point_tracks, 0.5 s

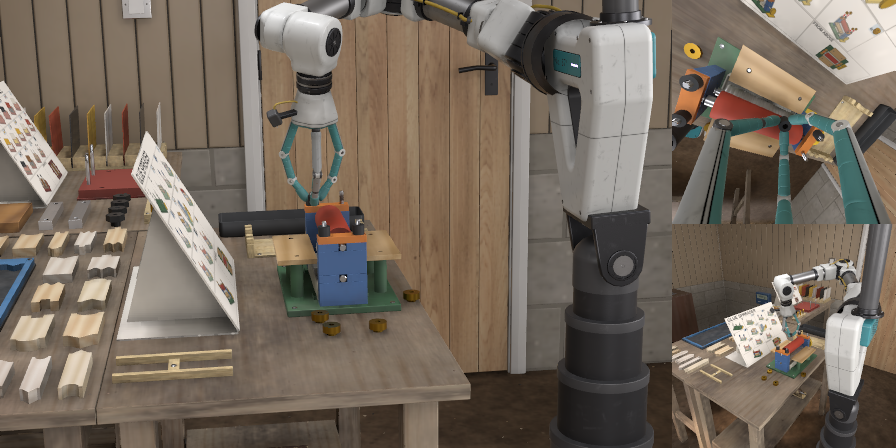R -40 -48 1960, -2 87 49, -12 -48 87, 14, tips 0 -13 198, 12 7 199, -12 7 199. Base. Camera 588, -2 -97 -24
0: (312.8, 133.0, 1.901)
1: (313.4, 200.2, 1.945)
2: (311.4, 191.1, 1.975)
3: (0.000, -0.013, 0.198)
4: (0.012, 0.007, 0.199)
5: (-0.012, 0.007, 0.199)
base: (0.000, 0.000, 0.000)

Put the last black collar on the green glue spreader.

0: (340.4, 116.1, 1.995)
1: (340.2, 178.7, 2.045)
2: (338.9, 173.7, 2.062)
3: (0.000, -0.003, 0.195)
4: (-0.002, -0.001, 0.194)
5: (0.001, -0.001, 0.194)
